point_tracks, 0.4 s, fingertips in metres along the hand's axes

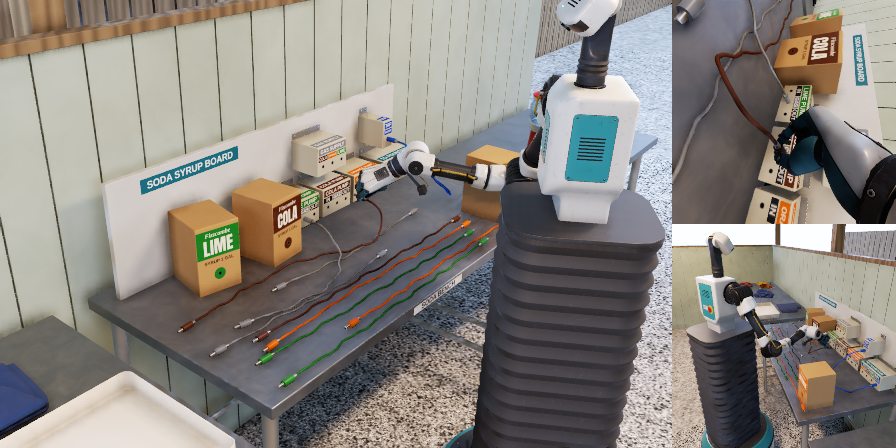R 84 -85 2316, -38 41 83, -83 24 -50, 2, tips 14 35 124, 19 59 126, 7 45 63, -10 43 56, -22 42 51. Base. Camera 1053, 1 -90 -44
0: (378.7, 177.8, 2.216)
1: (365.0, 194.9, 2.321)
2: (359.3, 196.4, 2.310)
3 thumb: (0.014, 0.035, 0.124)
4 index: (0.019, 0.059, 0.126)
5 middle: (0.007, 0.045, 0.063)
6 ring: (-0.010, 0.043, 0.056)
7 little: (-0.022, 0.042, 0.051)
base: (0.000, 0.000, 0.000)

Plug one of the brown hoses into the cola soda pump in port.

0: (372.6, 185.0, 2.225)
1: (353.4, 203.4, 2.319)
2: (349.2, 205.4, 2.305)
3 thumb: (0.020, 0.063, 0.111)
4 index: (0.021, 0.030, 0.111)
